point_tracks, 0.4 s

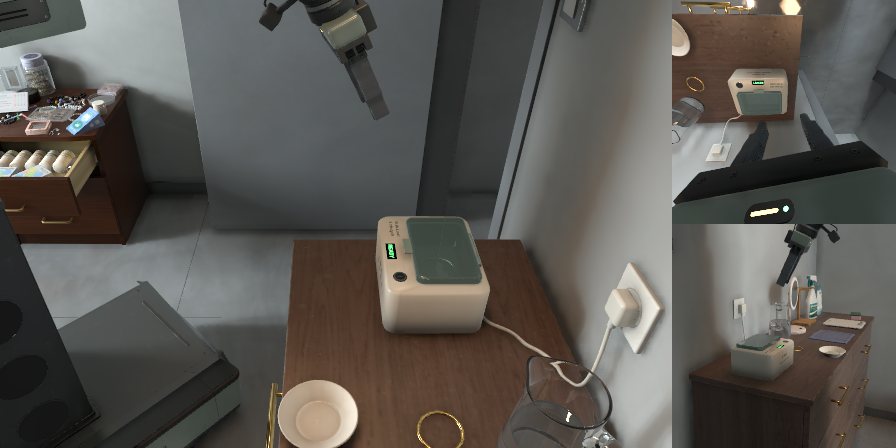R 54 -184 814, 40 68 61, -23 -57 79, 56. Camera 1477, 1 -79 -61
0: (339.2, 26.8, 0.741)
1: (378.9, 109.7, 0.784)
2: (364.3, 90.0, 0.844)

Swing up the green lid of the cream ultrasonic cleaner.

0: (341.7, 31.8, 0.696)
1: (390.7, 116.9, 0.730)
2: (383.6, 93.2, 0.790)
